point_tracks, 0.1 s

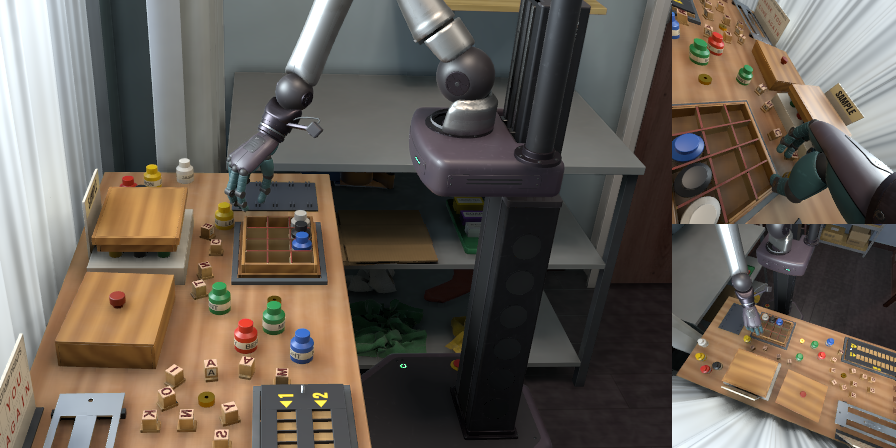R -172 -48 1684, -6 87 50, -75 29 -60, 32, tips 15 23 124, 24 70 125, 6 71 125, -10 40 66, -21 39 59. Base. Camera 1693, 5 -87 -50
0: (251.8, 146.2, 1.625)
1: (261.2, 196.2, 1.700)
2: (240.6, 203.0, 1.669)
3: (0.015, 0.023, 0.124)
4: (0.024, 0.070, 0.125)
5: (0.006, 0.071, 0.125)
6: (-0.010, 0.040, 0.066)
7: (-0.021, 0.039, 0.059)
base: (0.000, 0.000, 0.000)

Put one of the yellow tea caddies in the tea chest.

0: (226.9, 138.2, 1.658)
1: (238.9, 188.4, 1.730)
2: (216.1, 193.4, 1.706)
4: (0.024, 0.071, 0.126)
7: (-0.021, 0.039, 0.060)
